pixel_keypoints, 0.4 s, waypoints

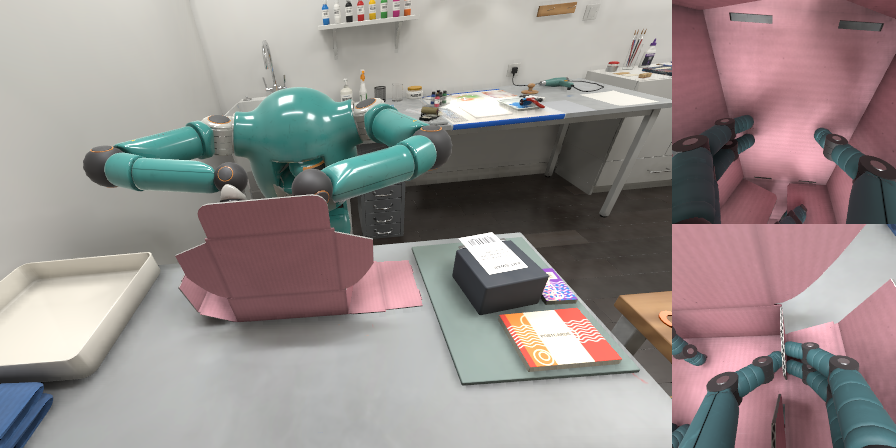R -206 129 635, 12 98 -16, -99 12 3, 0, tips 0 -7 143, 12 7 144, -12 8 145. L -78 126 670, -15 80 58, 3 59 -81, 66, tips 0 42 145, 12 -41 146, -12 -40 147. Base. Camera 1293, -9 -82 -56

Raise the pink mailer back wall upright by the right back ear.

R398509500406592503397594503t500516491i500489496m500487494 L468487451462572469464542443t500489500i500512501m500512500 B500500500
